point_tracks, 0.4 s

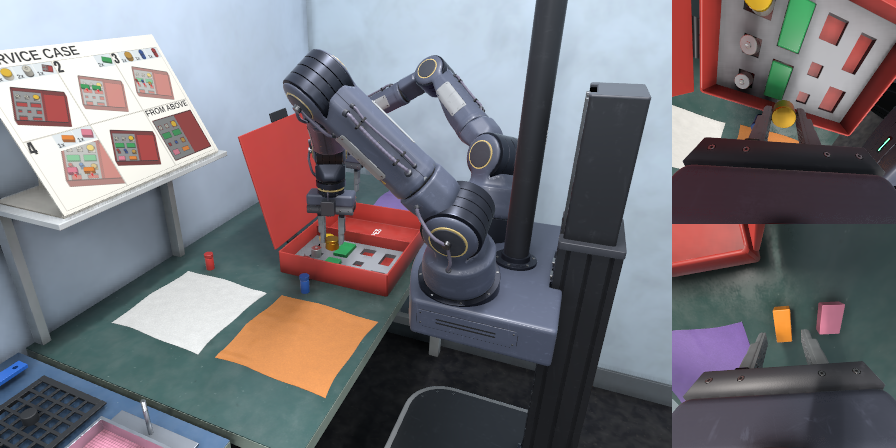R 43 -126 1667, 2 91 41, -87 -18 45, 49. L -9 34 1215, 2 91 41, 98 6 -19, 34. Base. Camera 657, -3 -91 -42
0: (347.1, 151.1, 1.617)
1: (356.7, 187.1, 1.652)
2: (338.7, 184.1, 1.683)
10: (330.1, 191.3, 1.165)
11: (342.1, 237.8, 1.210)
12: (320.7, 236.2, 1.220)
base: (0.000, 0.000, 0.000)

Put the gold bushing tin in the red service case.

10: (356.6, 181.2, 1.228)
11: (366.7, 225.8, 1.273)
12: (347.3, 224.1, 1.285)
